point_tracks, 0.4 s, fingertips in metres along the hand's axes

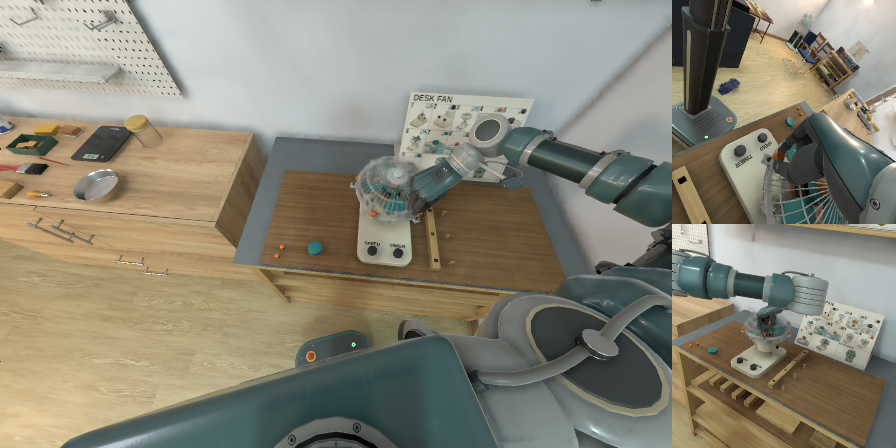R 225 -37 602, -5 51 86, -92 32 -23, 2, tips 15 34 124, 16 57 126, 7 45 63, -10 42 56, -22 42 51. Base. Head -14 60. Camera 724, 0 -49 -87
0: (438.4, 178.9, 0.498)
1: (422.0, 207.9, 0.604)
2: (415.2, 210.3, 0.599)
3 thumb: (0.015, 0.034, 0.124)
4 index: (0.016, 0.057, 0.126)
5 middle: (0.007, 0.045, 0.063)
6 ring: (-0.010, 0.042, 0.056)
7 little: (-0.022, 0.042, 0.051)
base: (0.000, 0.000, 0.000)
head: (-0.236, 1.052)

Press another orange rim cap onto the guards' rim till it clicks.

0: (436.8, 184.6, 0.511)
1: (420.7, 212.1, 0.616)
2: (414.6, 214.3, 0.612)
3 thumb: (0.016, 0.048, 0.120)
4 index: (0.018, 0.044, 0.121)
6 ring: (-0.011, 0.042, 0.057)
7 little: (-0.022, 0.042, 0.050)
